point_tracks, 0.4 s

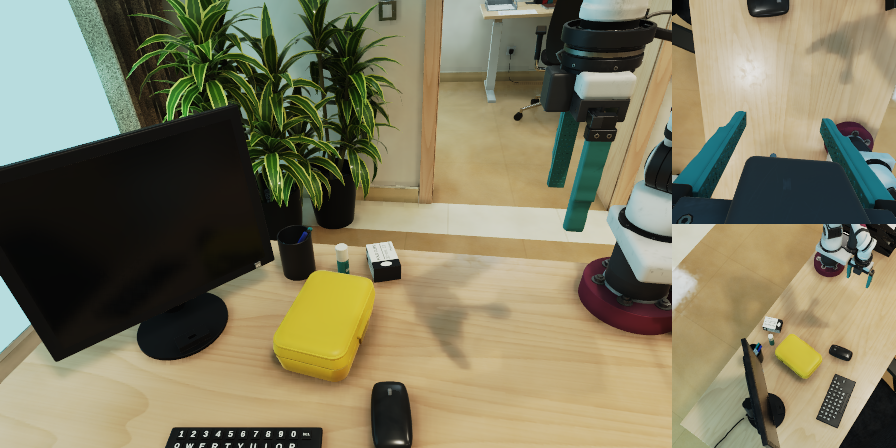R 248 -30 461, 8 83 55, 22 -55 80, 80. Camera 1377, -8 -83 -55
0: (592.8, 82.9, 0.395)
1: (575.3, 220.7, 0.421)
2: (555.5, 173.9, 0.501)

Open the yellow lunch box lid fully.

0: (570.3, 96.0, 0.411)
1: (553.3, 227.9, 0.437)
2: (538.3, 181.5, 0.517)
